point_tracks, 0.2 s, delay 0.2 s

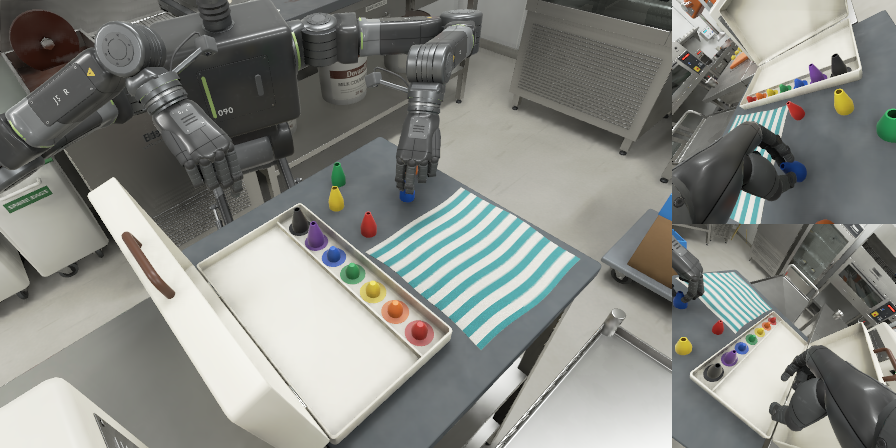R -176 -63 677, 8 69 72, 73 45 -51, 21, tips 15 22 124, 15 72 125, 6 43 74, -10 40 66, -21 39 59. L 142 -83 854, 8 69 72, 27 -71 65, 12, tips 15 -31 124, 24 -57 125, 6 -58 126, -10 -40 64, -21 -39 57. Base. Camera 1508, -8 -69 -72
0: (200.7, 116.9, 0.591)
1: (215.9, 178.0, 0.687)
2: (231.4, 188.4, 0.666)
3: (0.015, 0.022, 0.124)
4: (0.015, 0.072, 0.125)
5: (0.006, 0.043, 0.074)
6: (-0.010, 0.040, 0.066)
7: (-0.021, 0.039, 0.059)
10: (409.5, 130.7, 0.767)
11: (407.7, 176.4, 0.864)
12: (405.2, 186.7, 0.843)
13: (0.015, -0.031, 0.124)
14: (0.024, -0.057, 0.125)
15: (0.006, -0.058, 0.126)
16: (-0.010, -0.040, 0.064)
17: (-0.021, -0.039, 0.057)
base: (0.000, 0.000, 0.000)

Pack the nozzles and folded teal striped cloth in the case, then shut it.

0: (200.6, 117.0, 0.590)
1: (215.9, 178.1, 0.687)
2: (231.4, 188.5, 0.666)
3: (0.014, 0.022, 0.124)
4: (0.015, 0.073, 0.126)
6: (-0.010, 0.040, 0.065)
7: (-0.021, 0.039, 0.060)
10: (407.7, 103.8, 0.721)
11: (405.6, 157.2, 0.814)
12: (403.9, 163.7, 0.801)
13: (0.016, -0.040, 0.122)
14: (0.023, -0.052, 0.123)
15: (0.006, -0.053, 0.123)
16: (-0.010, -0.040, 0.059)
17: (-0.021, -0.040, 0.054)
